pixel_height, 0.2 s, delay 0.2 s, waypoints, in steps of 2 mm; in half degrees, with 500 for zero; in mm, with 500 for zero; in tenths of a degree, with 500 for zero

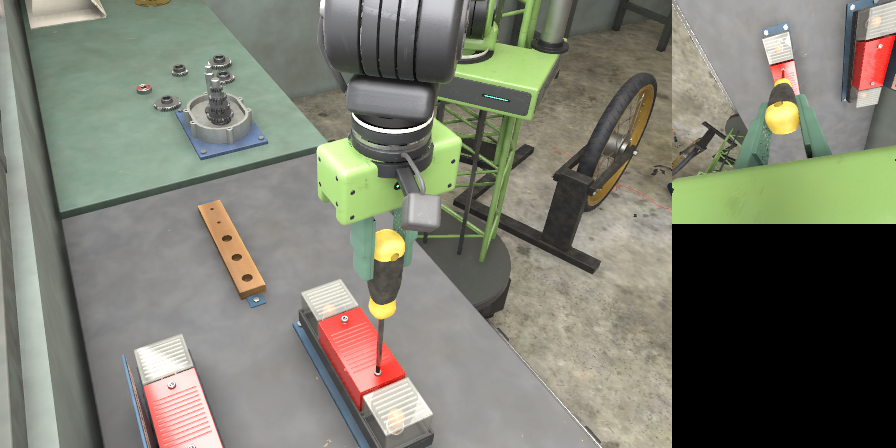R 43 389 402, 0 100 0, -89 0 -46, 30. Base. Camera 1566, 0 64 77, 100 0 0

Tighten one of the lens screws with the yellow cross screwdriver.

R382268588500541500491 B500500500
